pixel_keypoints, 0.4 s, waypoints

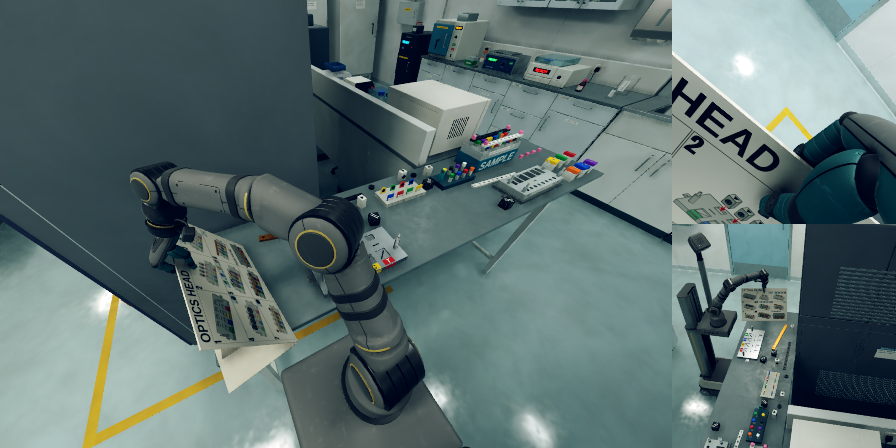R -336 101 515, 26 56 79, -83 54 -11, 0, tips 12 34 104, 17 44 106, 4 46 106. Base. Camera 677, 0 -70 -72

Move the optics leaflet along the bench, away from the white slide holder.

R305525500360558501348569499t501493499i500507499m501507499
